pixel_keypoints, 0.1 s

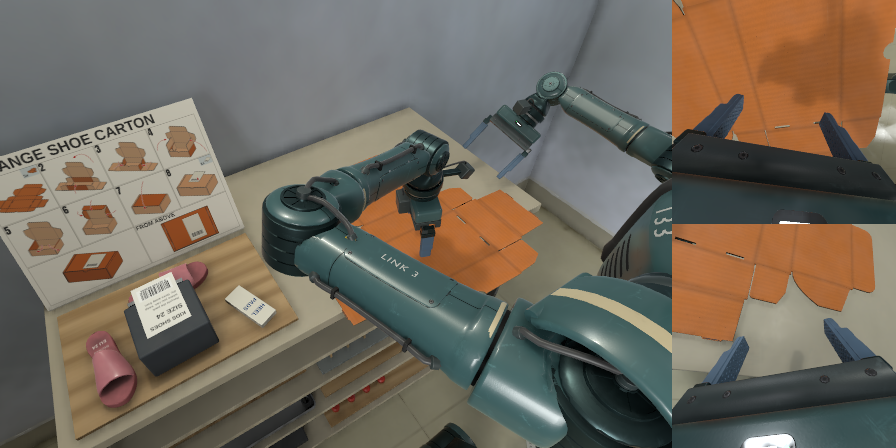R 363 -159 1001, -61 70 37, -70 -70 17, 99. L 167 10 829, 11 60 79, 11 79 -61, 100. Base. Camera 696, -4 -68 -73

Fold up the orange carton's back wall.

R683351517659429501626377516 L598444505611536503583472504 B500500500
